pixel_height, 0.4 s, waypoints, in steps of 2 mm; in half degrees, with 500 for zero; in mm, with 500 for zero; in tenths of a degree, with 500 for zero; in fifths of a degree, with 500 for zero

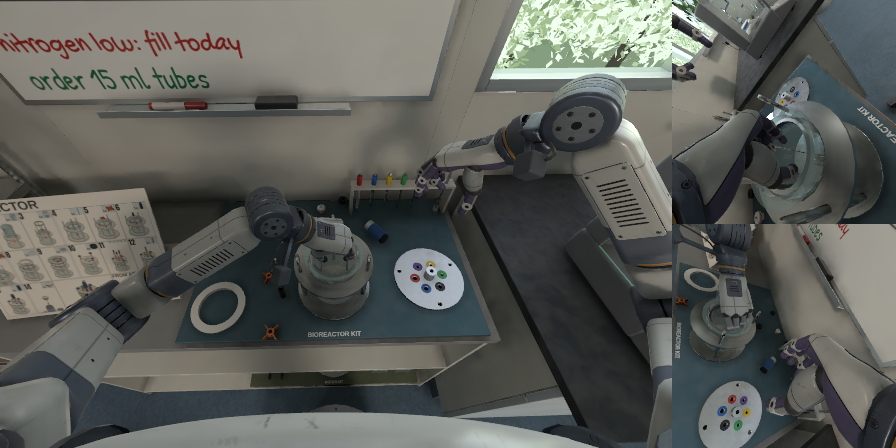R 203 344 351, 1 100 0, -78 0 63, 67, tips 15 6 125, 22 90 127, 4 86 127, -11 61 114, -26 70 108. L -2 509 322, 3 98 21, -100 4 -4, 21, tips 14 -22 124, 15 -72 126, 6 -43 74, -10 -40 66, -22 -39 60. Base. Head 0 50. Camera 1438, 0 77 64, 100 0 0

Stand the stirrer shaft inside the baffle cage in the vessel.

R441198547500500501529t500482498i502516497m502520499r499480455l505468454 L334257465500501500499t501501500i500500500m500500501r501500500l501500500 B500500500 E497500
